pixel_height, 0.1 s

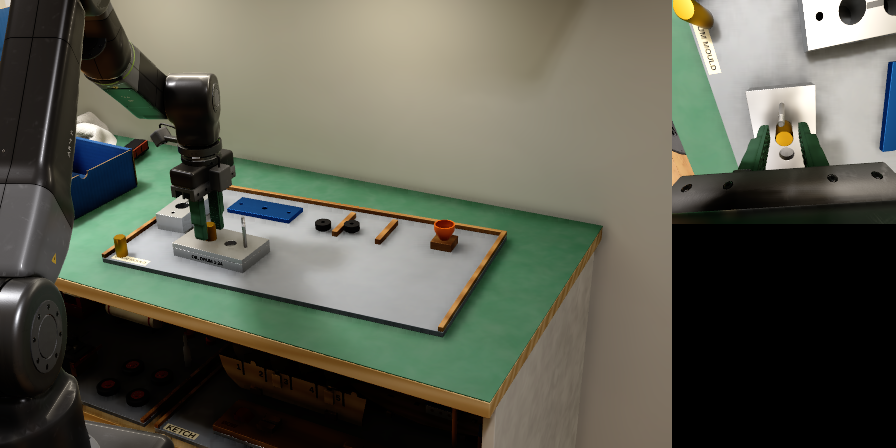R -236 665 1345, 0 100 0, 50 0 87, 33. Camera 720, -2 44 90, 100 4 0

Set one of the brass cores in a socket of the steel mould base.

R208226055500500500500
